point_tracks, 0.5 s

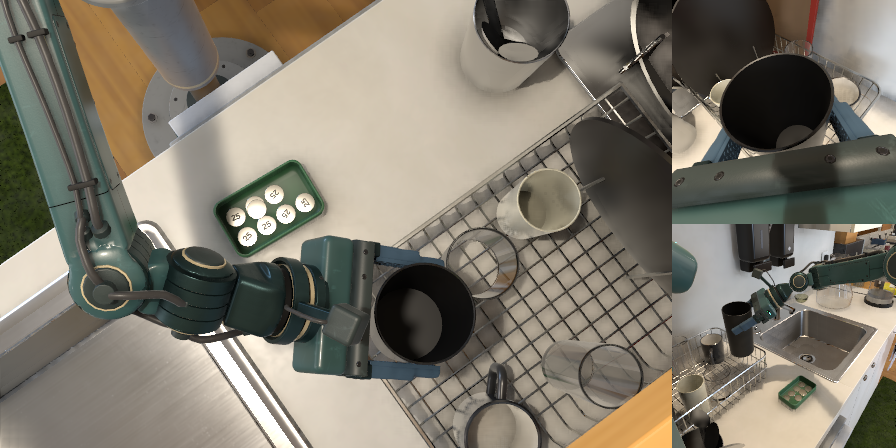R 80 84 680, 86 15 49, -7 98 -18, 84. Camera 1826, 0 -11 -99
0: (307.7, 302.7, 0.621)
1: (427.1, 259.2, 0.689)
2: (421.8, 374.7, 0.670)

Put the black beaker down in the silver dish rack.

0: (314.1, 307.9, 0.712)
1: (421.6, 271.4, 0.775)
2: (414.3, 363.8, 0.764)
